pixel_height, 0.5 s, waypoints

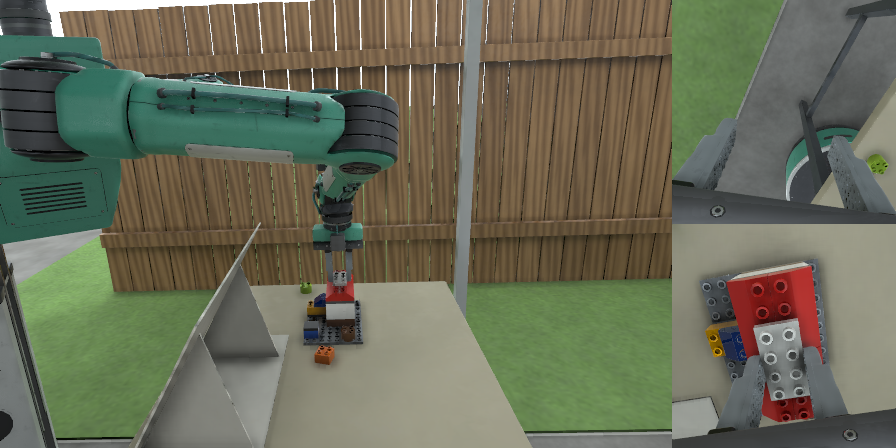R -6 416 961, 1 100 0, 100 -1 -1, 31. L -21 308 1334, 0 100 0, 23 0 -97, 73. Base. Camera 521, -1 29 96, 100 4 0

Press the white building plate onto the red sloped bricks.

R339277098500500501490 L332194212500500500500 B500500500
